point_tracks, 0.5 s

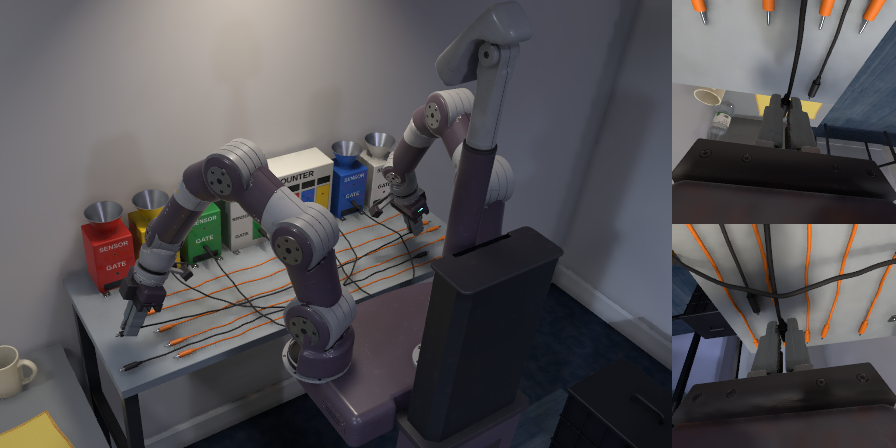R 205 10 1838, 26 64 73, -59 -49 64, 11. L -424 213 1468, -40 85 34, 51 52 -69, 10. Base. Camera 1907, 7 -82 -57
0: (405.5, 196.0, 1.751)
1: (418.1, 229.8, 1.828)
2: (410.3, 223.9, 1.848)
10: (147.5, 278.4, 1.427)
11: (131.6, 330.9, 1.457)
12: (127.0, 321.9, 1.478)
base: (0.000, 0.000, 0.000)

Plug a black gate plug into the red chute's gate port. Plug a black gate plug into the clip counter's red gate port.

0: (429.1, 177.0, 1.649)
1: (435.3, 211.5, 1.736)
2: (428.2, 208.3, 1.746)
10: (156.0, 260.5, 1.325)
11: (137.6, 311.9, 1.370)
12: (137.2, 305.1, 1.386)
